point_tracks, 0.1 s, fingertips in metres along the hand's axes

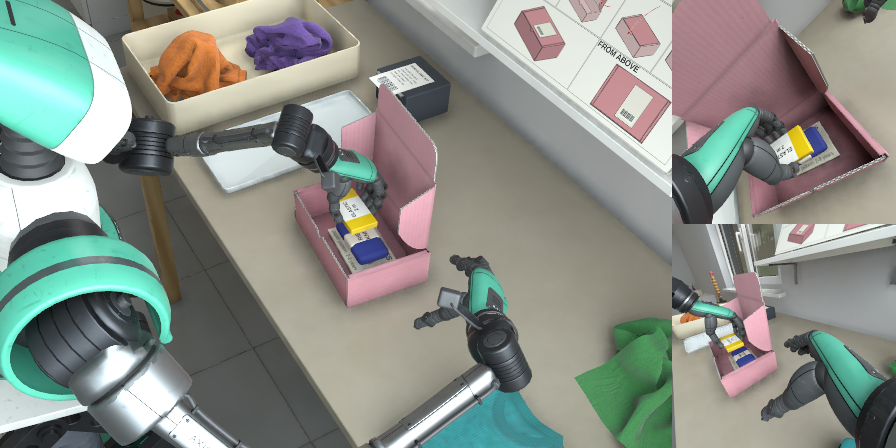R 156 102 1259, -52 9 85, 53 -74 41, 96, tips 15 -12 123, 21 105 124, 4 106 126, -12 107 122, -28 105 102. L 33 -21 1428, -2 71 70, -91 28 -30, 46, tips 15 -17 124, 21 -77 125, 4 -77 125, -13 -76 122, -28 -75 109. Base. Camera 1871, 1 -71 -70
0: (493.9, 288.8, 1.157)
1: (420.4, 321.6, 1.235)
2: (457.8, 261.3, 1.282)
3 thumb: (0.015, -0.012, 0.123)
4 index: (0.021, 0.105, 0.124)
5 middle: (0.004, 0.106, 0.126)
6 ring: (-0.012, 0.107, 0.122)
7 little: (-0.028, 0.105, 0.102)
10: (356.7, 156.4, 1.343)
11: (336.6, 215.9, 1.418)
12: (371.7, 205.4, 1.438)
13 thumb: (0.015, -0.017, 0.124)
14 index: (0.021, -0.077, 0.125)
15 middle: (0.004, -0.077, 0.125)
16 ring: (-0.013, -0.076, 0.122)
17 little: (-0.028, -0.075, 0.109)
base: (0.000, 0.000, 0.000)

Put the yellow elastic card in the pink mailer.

0: (493.9, 288.7, 1.157)
1: (420.4, 321.5, 1.236)
2: (457.8, 261.2, 1.283)
4 index: (0.021, 0.105, 0.125)
5 middle: (0.004, 0.107, 0.125)
7 little: (-0.028, 0.104, 0.103)
10: (364.9, 173.6, 1.371)
11: (349.2, 230.1, 1.447)
12: (375.7, 221.8, 1.462)
13 thumb: (0.015, -0.031, 0.122)
14 index: (0.021, -0.069, 0.124)
15 middle: (0.004, -0.074, 0.124)
16 ring: (-0.012, -0.073, 0.121)
